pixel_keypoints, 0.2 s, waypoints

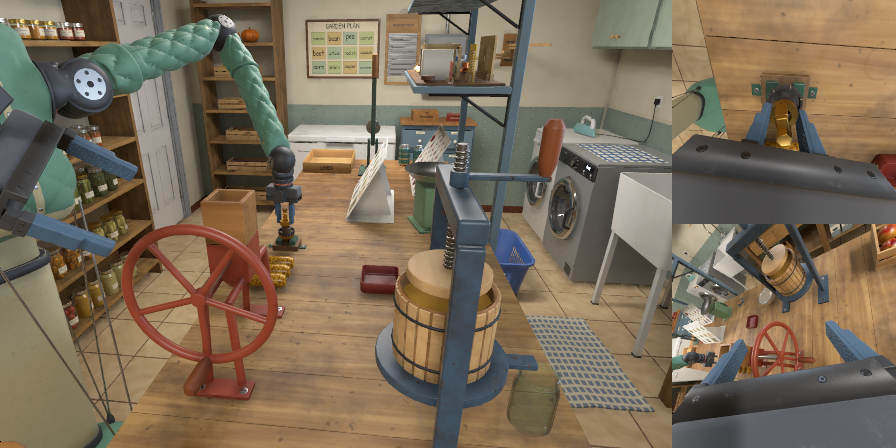R -252 -22 477, 73 39 56, 12 73 -67, 110. L -173 -15 1442, 1 92 39, 96 10 -26, 35. Base. Camera 650, -1 -92 -39

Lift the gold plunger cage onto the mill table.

R154393500 L447442500455493501443491499 B500500500
